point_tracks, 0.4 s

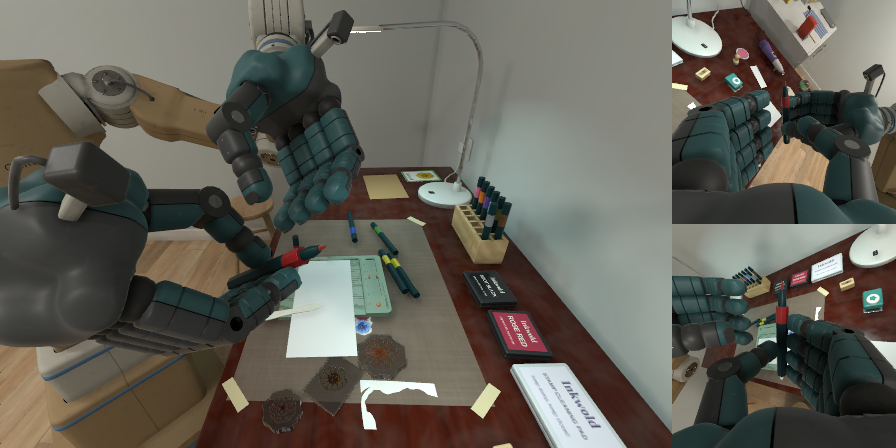R -86 49 292, 67 24 71, 11 91 -40, 10, tips 0 -21 179, 43 14 183, 14 14 183, -14 14 183, -43 14 183. L -53 -36 315, 11 91 -40, -68 -22 -69, 38, tips 0 34 180, 43 -30 183, 14 -30 183, -14 -30 183, -43 -30 183. Camera 485, -2 -85 -52
0: (95.3, 253.2, 0.207)
1: (247.3, 258.8, 0.298)
2: (246.9, 288.6, 0.286)
3: (0.000, -0.021, 0.179)
4: (0.043, 0.014, 0.183)
5: (0.014, 0.014, 0.183)
6: (-0.014, 0.014, 0.183)
7: (-0.043, 0.014, 0.183)
10: (280.8, 103.2, 0.362)
11: (261.1, 180.1, 0.294)
12: (305.5, 196.8, 0.335)
13: (0.000, 0.034, 0.180)
14: (0.043, -0.030, 0.183)
15: (0.014, -0.030, 0.183)
16: (-0.014, -0.030, 0.183)
17: (-0.043, -0.030, 0.183)

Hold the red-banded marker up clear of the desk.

0: (76.9, 221.2, 0.193)
1: (242.3, 242.1, 0.281)
2: (241.9, 262.5, 0.273)
3: (0.000, -0.002, 0.171)
4: (0.043, 0.005, 0.180)
5: (0.014, 0.005, 0.180)
6: (-0.014, 0.005, 0.180)
7: (-0.043, 0.005, 0.180)
10: (279.3, 80.3, 0.349)
11: (258.3, 155.5, 0.281)
12: (305.2, 176.1, 0.321)
14: (0.043, -0.029, 0.183)
16: (-0.014, -0.029, 0.183)
17: (-0.043, -0.029, 0.183)
